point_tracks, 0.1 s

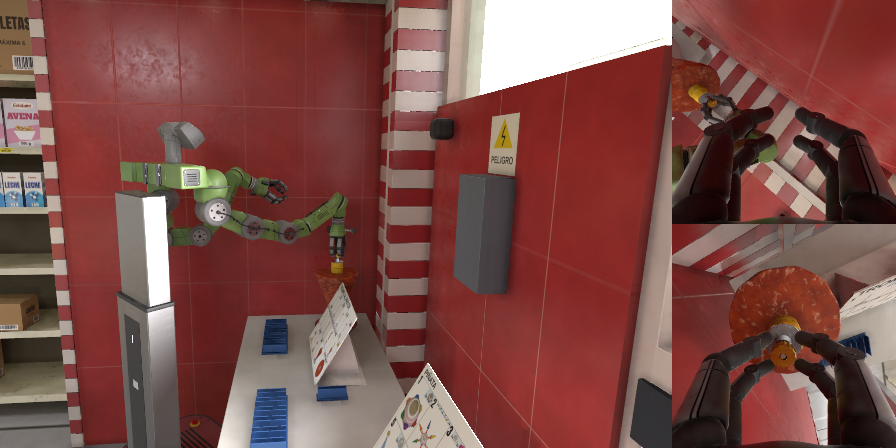R 8 146 2079, -1 98 18, -27 17 -95, 23, tips 18 -19 146, 18 20 146, -18 20 146, -18 -20 146. L -257 -143 2100, 81 28 51, 3 -90 44, 23, tips 19 19 146, 18 -20 147, -18 -20 147, -18 20 147. Base. Camera 864, 1 -98 -17
0: (337.0, 228.9, 2.057)
1: (337.9, 252.4, 2.099)
2: (335.5, 254.5, 2.058)
3: (0.018, -0.019, 0.146)
4: (0.018, 0.020, 0.146)
5: (-0.018, 0.020, 0.146)
6: (-0.018, -0.020, 0.146)
10: (259.8, 185.5, 2.039)
11: (282.5, 189.7, 2.110)
12: (281.7, 197.4, 2.091)
13: (0.019, 0.019, 0.146)
14: (0.018, -0.020, 0.147)
15: (-0.018, -0.020, 0.147)
16: (-0.018, 0.020, 0.147)
base: (0.000, 0.000, 0.000)

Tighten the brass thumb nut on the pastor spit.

0: (337.1, 229.2, 2.059)
1: (336.6, 252.9, 2.096)
2: (336.7, 254.6, 2.063)
3: (0.018, -0.014, 0.147)
4: (0.018, 0.015, 0.146)
5: (-0.018, 0.015, 0.146)
6: (-0.018, -0.016, 0.146)
10: (259.8, 185.5, 2.039)
11: (282.4, 189.7, 2.110)
12: (281.7, 197.4, 2.091)
13: (0.019, 0.020, 0.147)
14: (0.018, -0.020, 0.146)
16: (-0.018, 0.020, 0.146)
